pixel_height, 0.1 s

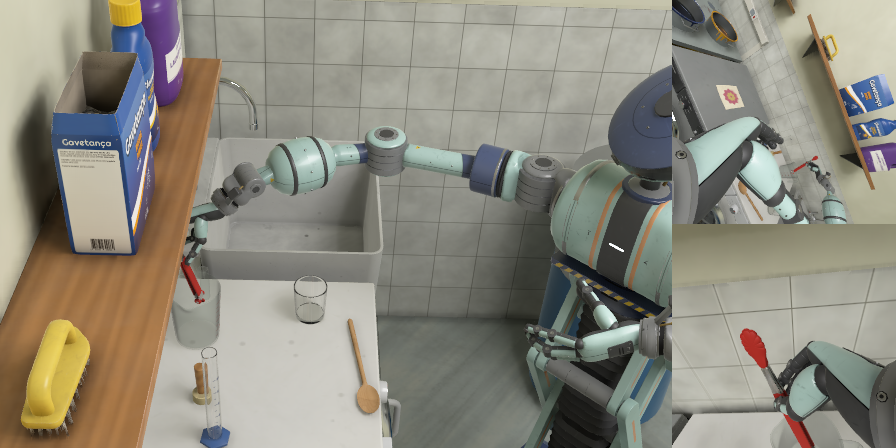R -289 1248 1518, -18 79 -59, -97 -3 25, 5, tips 14 35 124, 23 56 125, 4 55 125, -10 43 56. L 393 993 1105, -58 0 81, 74 -42 53, 96, tips 15 12 123, 21 -106 124, 4 -106 125, -13 -107 122. Camera 1508, 2 60 80, 100 -3 0

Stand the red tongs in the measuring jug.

R183269227500500501495t501522491i498489496m501488494r500499500 L557307515500500500500
